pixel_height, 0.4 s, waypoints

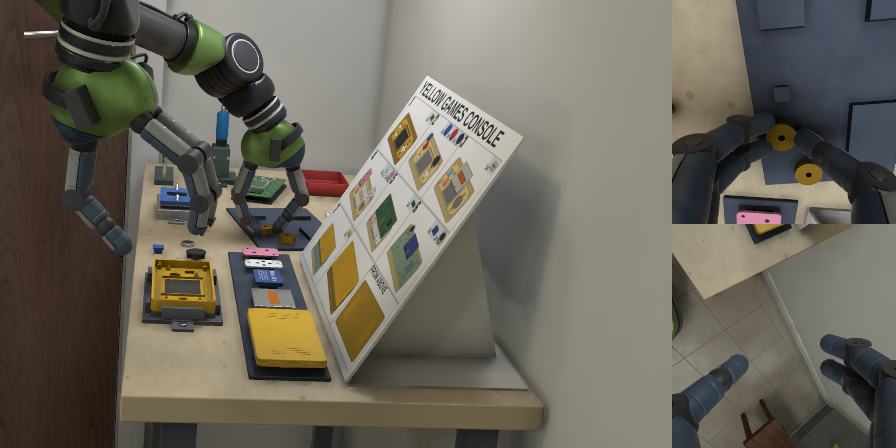R -126 254 890, 45 89 1, 87 -44 -22, 59, tips 0 -38 145, 12 38 147, -12 38 147. L -61 421 1535, 0 100 0, 99 0 14, 16, tips 0 17 144, 12 -16 146, -12 -16 146. Base. Camera 443, 2 26 97, 100 -9 0

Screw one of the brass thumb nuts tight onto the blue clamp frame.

R157225189500500500501t500500500i500501500m500501500 L266210041500499500485t500494497i500506498m500505498 B500500500
